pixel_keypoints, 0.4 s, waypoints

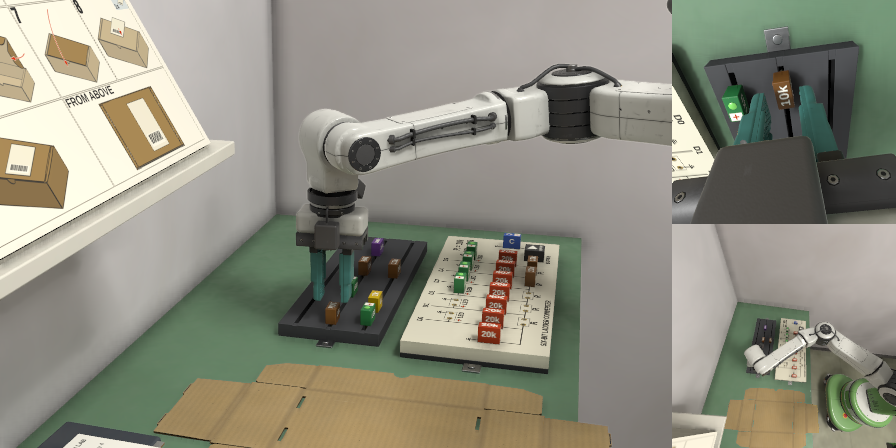R -5 96 1310, 0 95 31, -98 -6 19, 29. Base. Camera 530, 0 -95 -30

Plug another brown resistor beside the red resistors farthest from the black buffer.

R495507506512625506479621506 B500500500
